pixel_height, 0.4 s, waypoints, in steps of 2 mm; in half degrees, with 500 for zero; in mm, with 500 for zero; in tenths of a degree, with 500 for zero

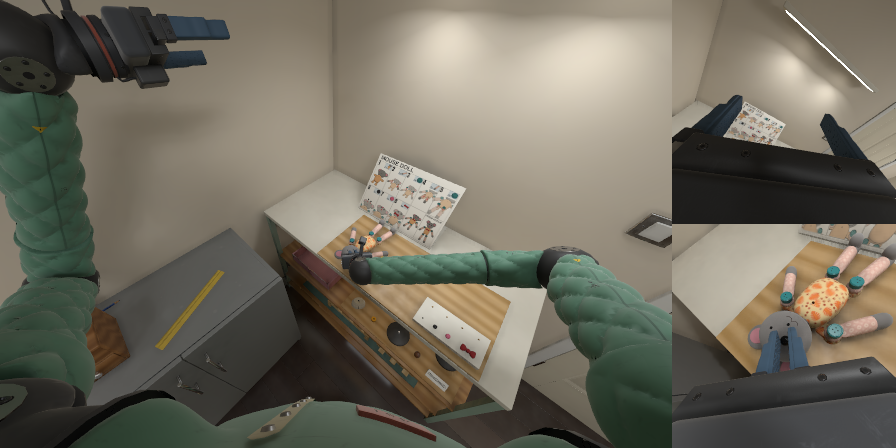R 71 753 557, -7 61 79, 100 0 9, 13. L -206 60 453, 70 7 71, 68 -37 -63, 110. Base. Camera 1618, 0 72 69, 100 0 0

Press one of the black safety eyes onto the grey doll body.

R352251435498501500488 L207045779500500500500 B500500500
